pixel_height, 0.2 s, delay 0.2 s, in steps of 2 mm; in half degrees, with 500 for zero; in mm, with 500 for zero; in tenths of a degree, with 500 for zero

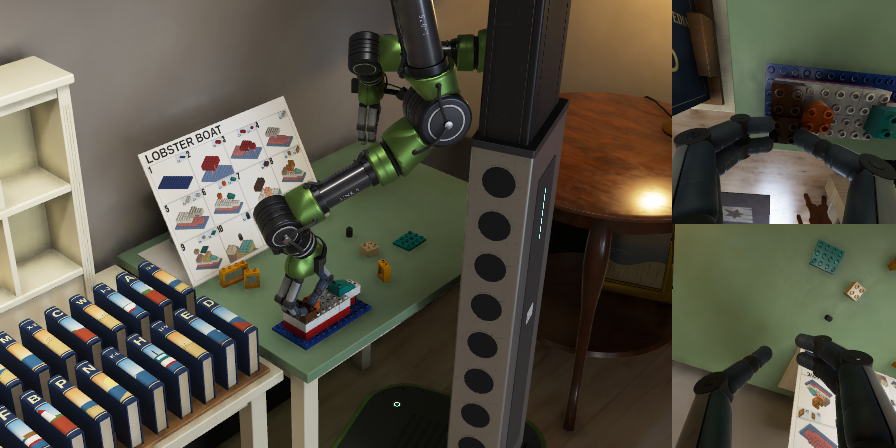R 86 1021 2102, 0 100 0, -26 0 -97, 25, tips 0 -22 145, 12 21 147, -12 21 147. L -52 1160 1613, -1 100 -2, 69 2 73, 18, tips 0 18 129, 12 -17 130, -12 -17 130. Base. Camera 1967, 0 51 86, 100 -1 0

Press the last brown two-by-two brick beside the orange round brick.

R370134473500500500501t500499500i500501500m500501500 L304307405500500500498 B500500500
